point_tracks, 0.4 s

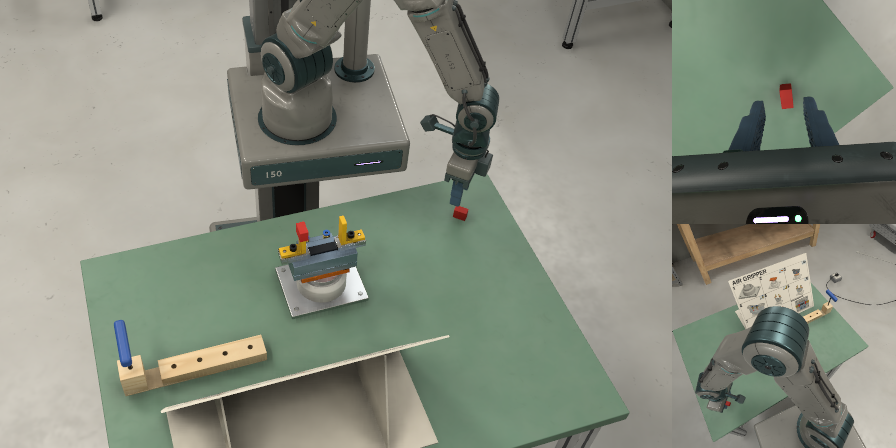R 246 -64 1664, -3 64 77, 43 -69 59, 38. Base. Camera 1292, 3 -65 -76
0: (468.0, 147.8, 1.572)
1: (453.8, 200.6, 1.647)
2: (463.8, 181.1, 1.682)
base: (0.000, 0.000, 0.000)

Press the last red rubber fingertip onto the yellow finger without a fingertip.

0: (470.4, 164.6, 1.603)
1: (456.7, 215.8, 1.678)
2: (465.9, 196.2, 1.713)
